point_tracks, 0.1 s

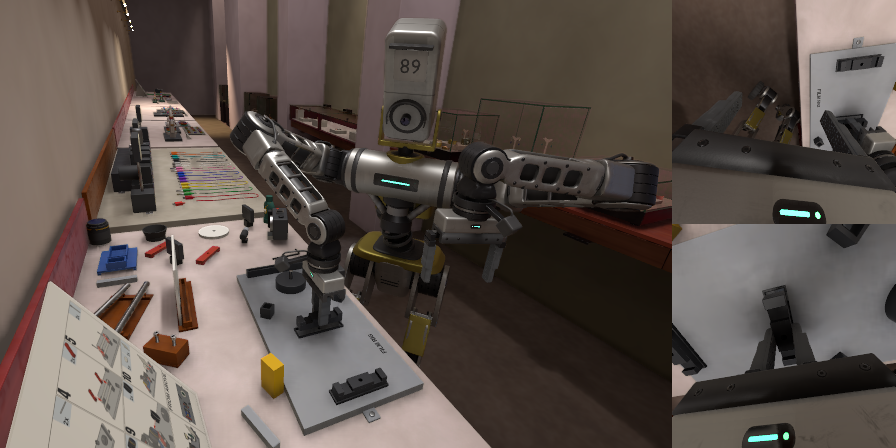R -35 200 782, -7 92 38, -44 -37 82, 23. L 224 93 663, -7 92 38, -99 -2 -13, 110. Base. Camera 1354, 7 -92 -38
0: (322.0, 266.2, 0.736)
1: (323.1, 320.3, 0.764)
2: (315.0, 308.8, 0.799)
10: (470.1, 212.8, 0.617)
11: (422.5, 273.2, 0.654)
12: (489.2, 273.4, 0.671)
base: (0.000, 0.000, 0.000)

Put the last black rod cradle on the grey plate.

0: (321.9, 267.0, 0.737)
1: (322.2, 319.8, 0.768)
2: (315.8, 310.7, 0.796)
10: (470.0, 212.7, 0.617)
11: (422.4, 273.1, 0.654)
12: (489.1, 273.3, 0.671)
